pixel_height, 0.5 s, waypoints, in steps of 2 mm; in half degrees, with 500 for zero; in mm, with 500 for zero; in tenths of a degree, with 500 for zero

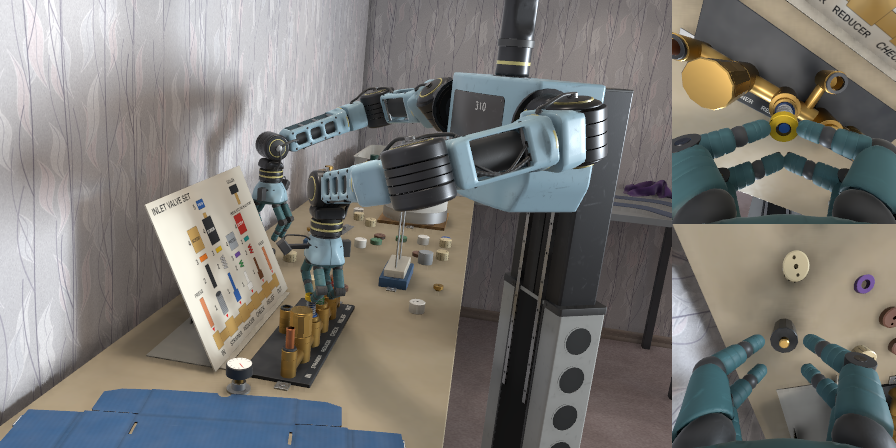R -140 450 1587, 0 100 0, 92 0 -39, 39, tips 19 -28 131, 19 28 131, -19 27 131, -19 -28 131. L 4 457 1153, -1 100 -1, -29 1 96, 21, tips 19 18 109, 19 -19 109, -19 -7 109, -19 7 109. Base. Camera 1348, 2 25 97, 100 -7 0

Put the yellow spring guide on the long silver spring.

R267234446500499500499t500500500i500500500m500501500r500499500 L319303444500500500497t500499499i500501500m500501500r500499500
